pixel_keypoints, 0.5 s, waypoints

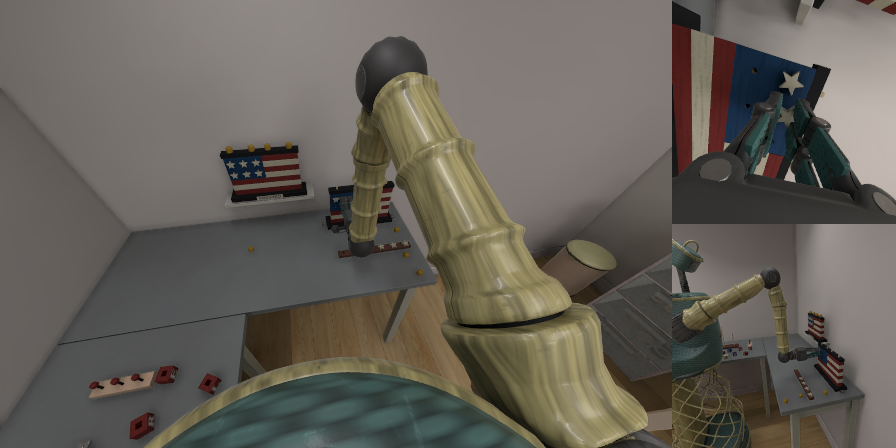R 42 -87 911, -18 -67 72, 0 -73 -68, 16. Base. Head -12 44. Camera 727, 0 -72 -69

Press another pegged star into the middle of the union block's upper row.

R517496507510470500510464512 B500500500
